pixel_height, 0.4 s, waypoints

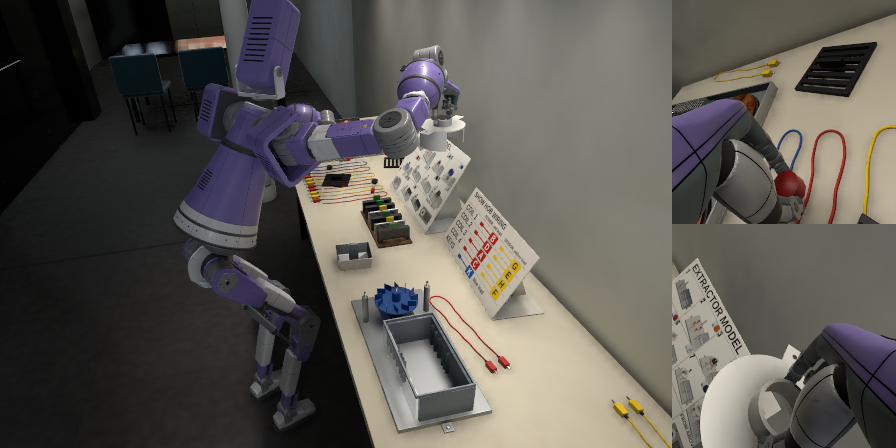R 300 471 1450, 1 100 0, 70 -1 71, 33, tips 15 14 124, 15 80 125, 7 45 63, -10 43 56. L 4 812 2037, 1 100 0, -65 1 -76, 11, tips 15 -28 124, 15 -64 125, 7 -44 67, -10 -41 59. Base. Camera 883, -3 49 87, 100 6 0

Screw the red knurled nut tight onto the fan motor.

R441118413500500500485t501518497i502482497m500500500r500500500 L350153116499516500489t501484496i502516495m500499496r500499497 B500500500
